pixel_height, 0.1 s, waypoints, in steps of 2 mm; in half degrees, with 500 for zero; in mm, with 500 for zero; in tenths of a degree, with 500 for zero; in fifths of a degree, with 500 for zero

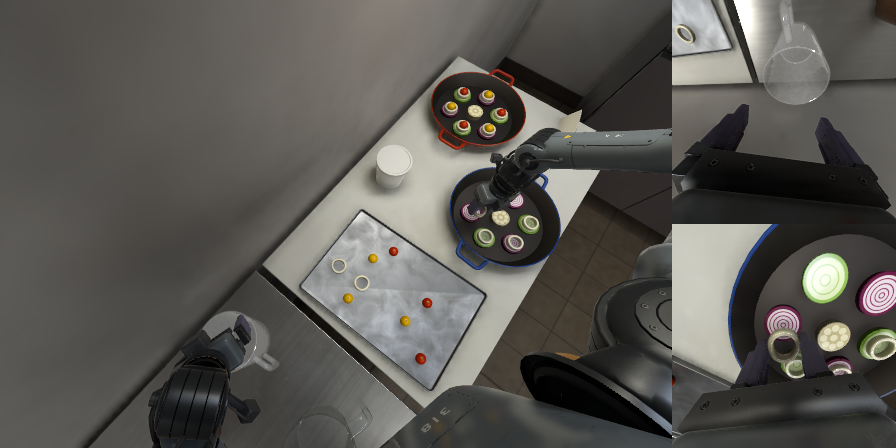R 428 820 373, 0 100 0, 98 0 18, 42. L -219 601 5, -24 91 34, -82 0 -58, 94. Base. Head -35 69. Camera 1893, 0 93 37, 100 0 0

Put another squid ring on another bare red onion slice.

R473208519500499500498 L217340646 B500500500 E501500
